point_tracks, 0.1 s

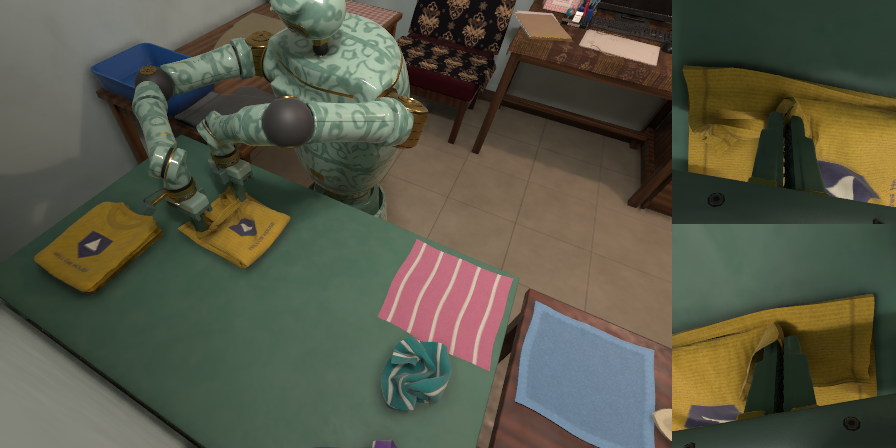R -352 12 945, 8 70 71, -83 -35 43, 3. L -269 -79 1021, 8 70 71, 83 35 -44, 4. Base. Camera 1541, 3 -64 -77
0: (182.6, 192.6, 0.860)
1: (202.9, 229.1, 0.940)
2: (197.0, 225.9, 0.950)
10: (226.8, 160.0, 0.936)
11: (242.3, 196.4, 1.016)
12: (236.3, 193.7, 1.026)
base: (0.000, 0.000, 0.000)

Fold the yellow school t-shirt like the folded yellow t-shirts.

0: (182.3, 193.0, 0.862)
1: (202.8, 229.5, 0.942)
2: (196.4, 226.1, 0.953)
10: (226.4, 160.4, 0.939)
11: (241.4, 196.5, 1.019)
12: (236.3, 194.3, 1.028)
